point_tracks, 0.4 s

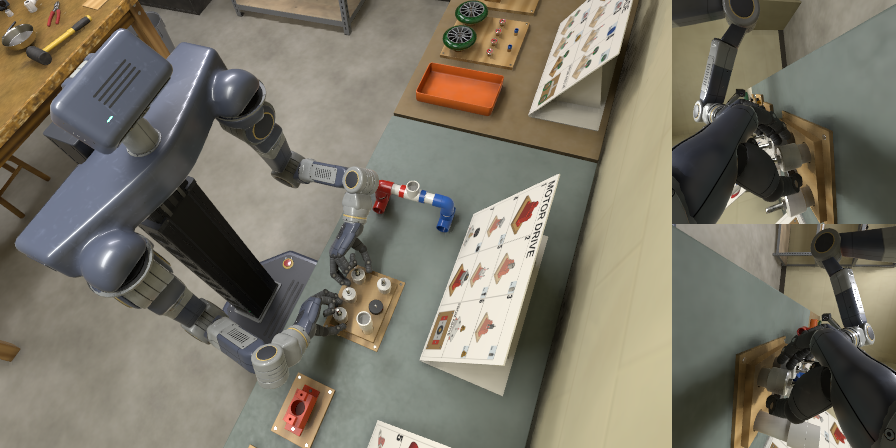R 6 222 1060, 83 10 55, -22 -84 50, 44, tips 15 18 124, 24 77 125, 6 77 125, -10 40 66, -21 39 59. L 54 128 1103, 46 87 19, 87 -48 9, 48, tips 15 -16 124, 24 -78 125, 6 -78 125, -10 -40 66, -21 -39 59. Base. Camera 1072, -16 -47 -87
0: (294.0, 314.6, 0.995)
1: (340.4, 326.5, 1.045)
2: (334.4, 301.8, 1.076)
3: (0.015, 0.018, 0.124)
4: (0.024, 0.077, 0.125)
5: (0.006, 0.077, 0.125)
6: (-0.010, 0.040, 0.066)
7: (-0.021, 0.039, 0.059)
10: (334.6, 232.4, 1.080)
11: (367.8, 266.7, 1.106)
12: (344.7, 279.8, 1.100)
13: (0.015, -0.016, 0.124)
14: (0.024, -0.078, 0.125)
15: (0.006, -0.078, 0.125)
16: (-0.010, -0.040, 0.066)
17: (-0.021, -0.039, 0.059)
base: (0.000, 0.000, 0.000)

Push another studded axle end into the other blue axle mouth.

0: (293.8, 314.6, 0.995)
1: (339.9, 325.1, 1.046)
2: (334.6, 303.0, 1.074)
3: (0.015, 0.021, 0.124)
4: (0.024, 0.073, 0.125)
5: (0.006, 0.073, 0.125)
6: (-0.010, 0.040, 0.065)
7: (-0.021, 0.039, 0.060)
10: (334.5, 232.3, 1.080)
11: (365.9, 267.6, 1.105)
12: (346.3, 278.7, 1.100)
13: (0.015, -0.020, 0.124)
14: (0.024, -0.073, 0.125)
15: (0.006, -0.073, 0.125)
16: (-0.010, -0.040, 0.065)
